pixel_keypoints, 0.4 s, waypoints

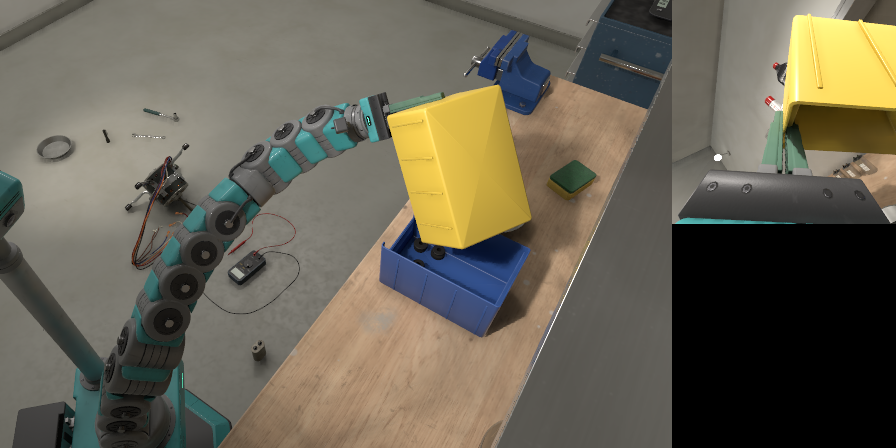R 174 -210 922, 82 -13 -56, 28 94 20, 3. Camera 1806, 1 -62 -78

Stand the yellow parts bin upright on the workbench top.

R539336391611318415613334421
